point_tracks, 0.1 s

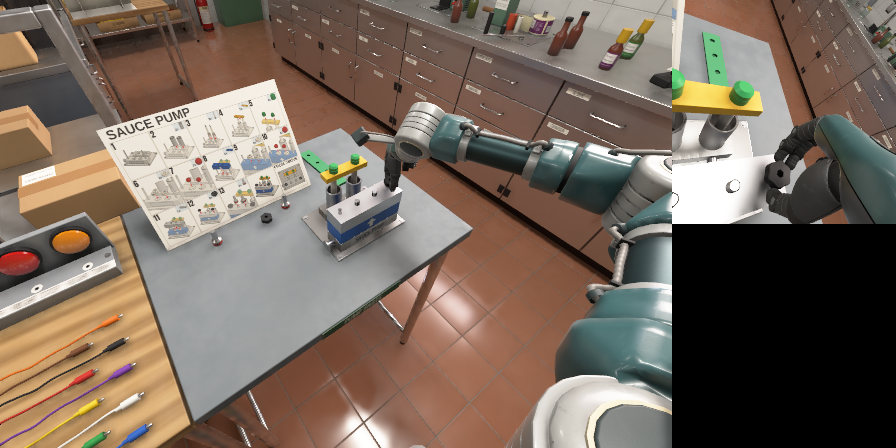R 133 -104 733, -1 67 74, 6 -74 67, 28, tips 14 26 124, 23 69 125, 6 68 124, -10 40 59, -22 40 54. Base. Head -23 49. Camera 1472, 0 -66 -75
0: (398.8, 135.0, 0.644)
1: (391.4, 186.0, 0.717)
2: (390.1, 172.9, 0.749)
3: (0.014, 0.026, 0.124)
4: (0.023, 0.069, 0.125)
5: (0.006, 0.068, 0.124)
6: (-0.010, 0.040, 0.059)
7: (-0.022, 0.040, 0.054)
base: (0.000, 0.000, 0.000)
head: (-0.401, 0.850)

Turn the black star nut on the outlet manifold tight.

0: (398.5, 134.5, 0.643)
1: (395.0, 184.9, 0.718)
2: (385.8, 172.9, 0.747)
4: (0.023, 0.067, 0.125)
7: (-0.021, 0.040, 0.054)
head: (-0.401, 0.849)
